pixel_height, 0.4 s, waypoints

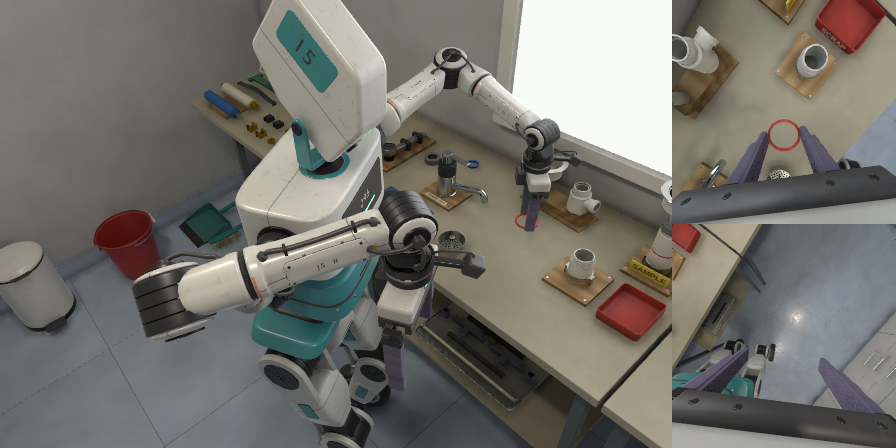R 38 702 487, 0 100 0, -40 0 -92, 128. L 397 980 1050, 0 100 0, -11 0 -99, 58. Base. Camera 1133, -8 67 74, 99 11 0

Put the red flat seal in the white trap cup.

R410344431500500500500 L527217153500500500488 B563496417
